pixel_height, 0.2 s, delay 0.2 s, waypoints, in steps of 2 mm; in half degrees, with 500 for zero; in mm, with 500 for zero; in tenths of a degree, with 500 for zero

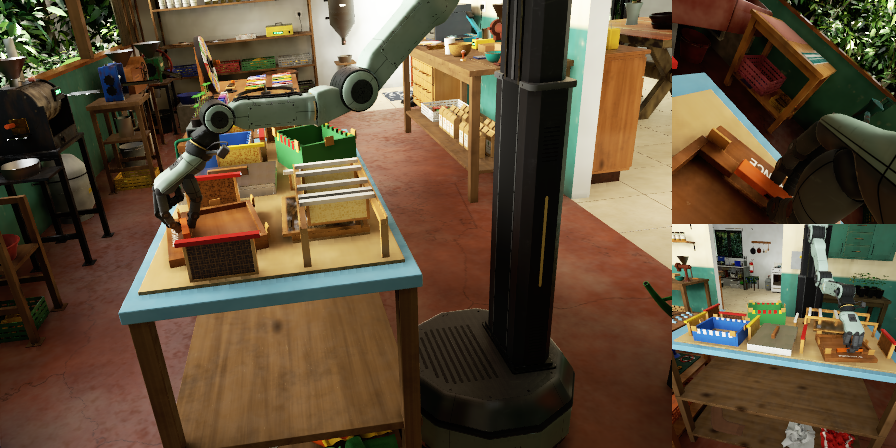R -402 483 1166, 0 100 -1, -93 0 -36, 12, tips 20 38 148, 30 69 150, 8 69 150, -13 52 68. Base. Camera 1403, -3 40 91, 100 8 0

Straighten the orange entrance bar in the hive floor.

R183225456500500500488t500509498i500496498m500495498r500500500 B501500500
